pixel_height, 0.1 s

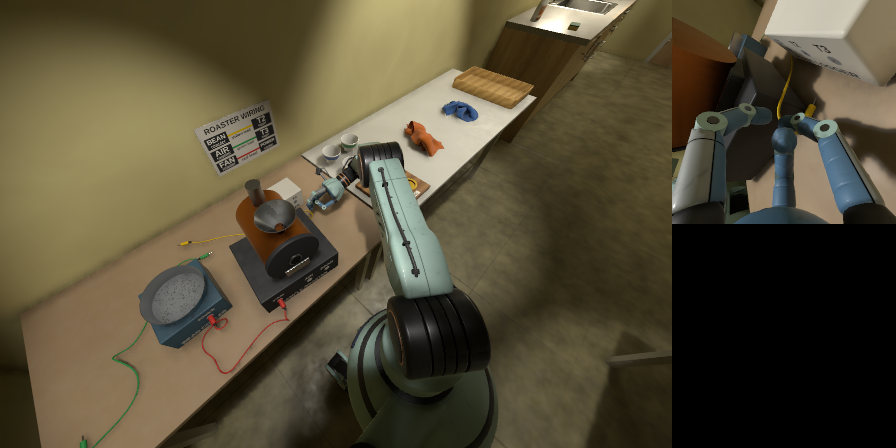R -97 702 574, -76 37 -54, 27 93 25, 14, tips 0 -24 139, 1 0 141, 18 -10 95. Base. Camera 772, 0 82 58, 100 0 0

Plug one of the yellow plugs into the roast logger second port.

R310208068500500500501t500500500i500500500m500500500 B500500500
